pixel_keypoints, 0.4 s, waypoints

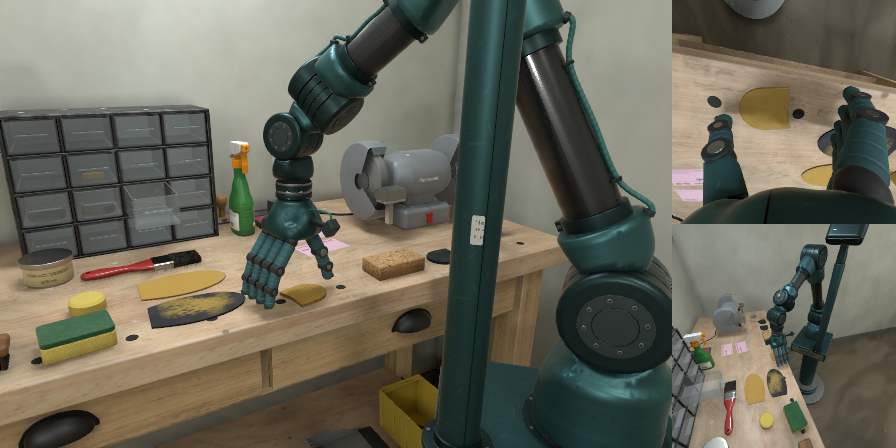R -72 97 830, -2 96 28, -75 17 -64, 126, tips 0 -76 145, 35 74 147, 12 74 147, -12 74 147, -35 74 147. Camera 379, 0 -95 -30

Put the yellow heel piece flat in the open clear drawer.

R453494497486579498418612498t500500500i500500500m500500500r500500500l500500500
